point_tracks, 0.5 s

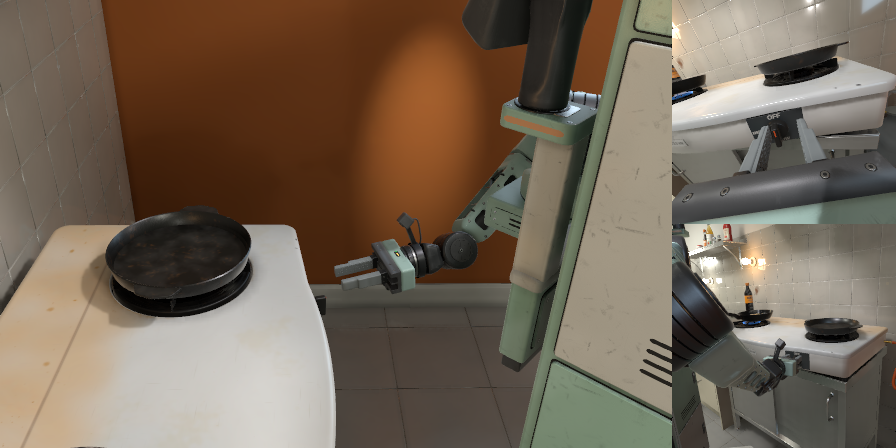R 16 100 1239, -96 21 -20, -28 -48 83, 36. Camera 1517, 2 -86 -51
0: (403.3, 261.7, 1.263)
1: (347.9, 284.6, 1.216)
2: (339.2, 268.1, 1.262)

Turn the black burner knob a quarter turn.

0: (407.5, 290.6, 1.268)
1: (351.8, 308.7, 1.216)
2: (343.4, 291.0, 1.263)
